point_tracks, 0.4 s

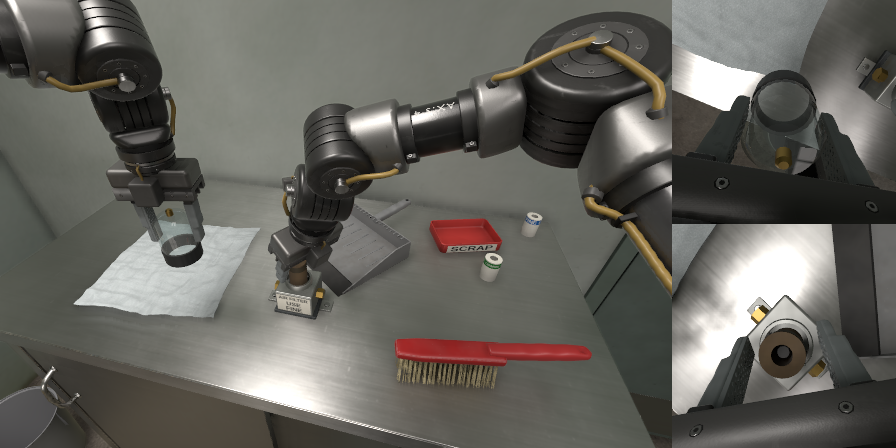R -71 77 598, -25 57 78, 75 -40 53, 56. L -255 13 527, 0 80 59, 100 1 0, 58. Camera 509, 0 -81 -59
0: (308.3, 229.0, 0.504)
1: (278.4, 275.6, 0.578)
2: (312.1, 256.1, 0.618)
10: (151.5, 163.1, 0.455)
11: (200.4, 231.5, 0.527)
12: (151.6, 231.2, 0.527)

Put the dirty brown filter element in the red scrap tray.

0: (308.5, 229.1, 0.504)
1: (285.6, 271.5, 0.586)
2: (305.8, 259.9, 0.610)
10: (151.6, 162.8, 0.455)
11: (198.0, 231.3, 0.527)
12: (154.1, 231.0, 0.527)
